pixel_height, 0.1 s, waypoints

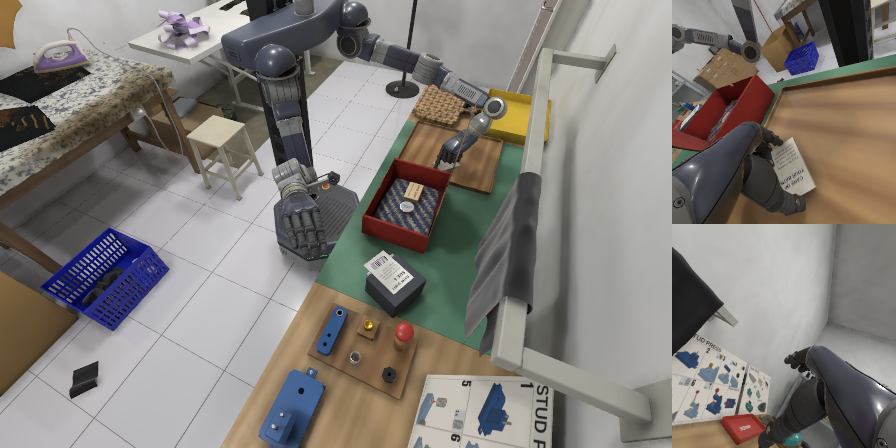R -49 529 351, 23 50 -83, 14 -87 -48, 96, tips 15 -12 123, 21 106 124, 4 106 125, -13 107 122, -28 104 102. L 407 796 930, -1 100 0, 94 1 34, 55, tips 15 0 125, 15 -97 126, 7 -43 68, -10 -41 61, -22 -41 55. Base. Camera 817, -2 78 62, 100 2 0

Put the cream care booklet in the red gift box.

R317251288t500500500i500500500r500500500 L447159031500499500485t500496500i500502501m500500500r500500499l500501501 B500500500
